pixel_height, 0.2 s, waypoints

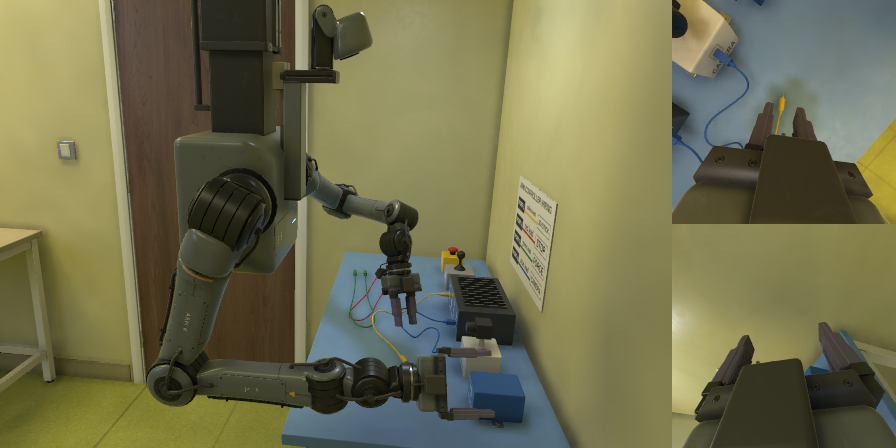R 281 518 816, 100 -3 -2, 2 89 -46, 94. L 197 602 1235, 13 92 -37, -94 0 -34, 30. Base. Camera 720, 1 27 96, 100 -2 0

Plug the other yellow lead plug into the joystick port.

R484382202 L404328095 B500500500
